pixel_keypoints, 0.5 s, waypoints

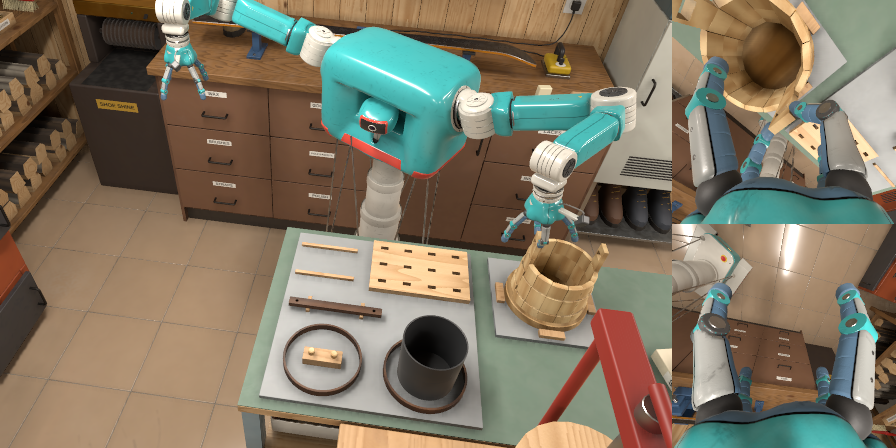R -418 -382 1495, -5 72 69, -77 -47 43, 126, tips 0 -73 123, 72 0 123, 0 72 123, -72 0 123. L 463 32 1225, 12 74 66, -12 67 -73, 24, tips 0 17 122, 75 0 122, 0 -21 123, -75 0 122. Base. Camera 1060, 5 -73 -69

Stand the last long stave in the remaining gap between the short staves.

R343233500 L706466508700532512698519503t500475483i500500500m500538472r500500500 B500500500
